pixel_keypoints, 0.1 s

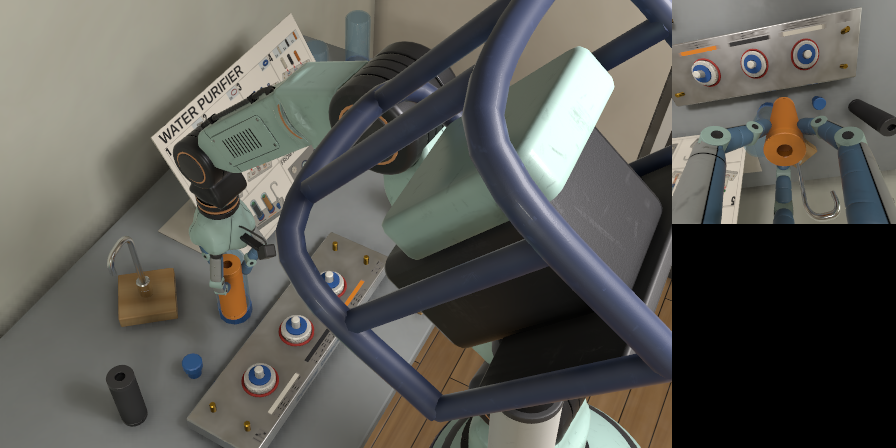R -165 73 1259, 0 67 75, -94 26 -23, 35, tips 0 -25 146, 22 13 146, -23 13 146. Base. Camera 1189, 0 -66 -75

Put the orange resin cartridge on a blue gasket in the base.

R418467512436540510413552512t500514494i481488490m520490490 B500500500
